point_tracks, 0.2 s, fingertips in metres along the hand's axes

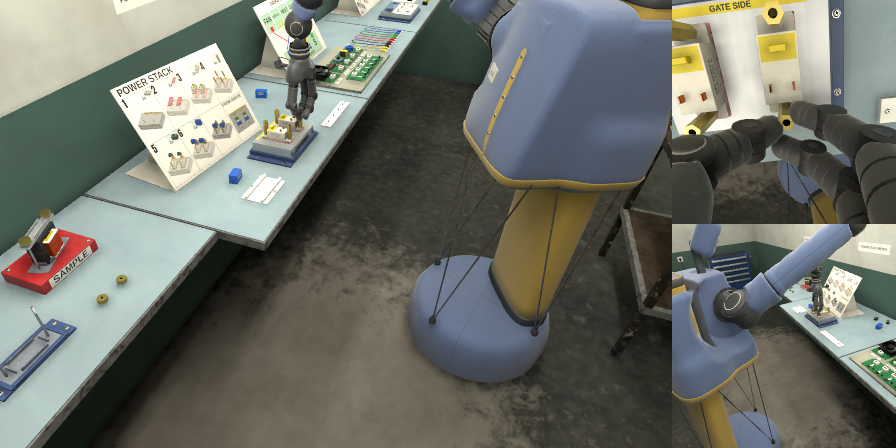R -108 -347 1454, -2 78 63, 50 -54 68, 0, tips 0 -12 176, 15 13 178, -15 0 174. Base. Camera 1579, 3 -77 -63
0: (299.2, 74.4, 1.378)
1: (298.7, 113.2, 1.447)
2: (302.2, 110.7, 1.461)
3 thumb: (0.000, -0.012, 0.176)
4 index: (0.015, 0.013, 0.178)
5 middle: (-0.015, 0.000, 0.174)
base: (0.000, 0.000, 0.000)

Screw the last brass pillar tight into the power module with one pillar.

0: (298.2, 74.8, 1.377)
1: (296.7, 113.1, 1.449)
2: (302.2, 111.5, 1.458)
3 thumb: (0.000, 0.004, 0.168)
4 index: (0.015, -0.004, 0.171)
5 middle: (-0.015, -0.003, 0.172)
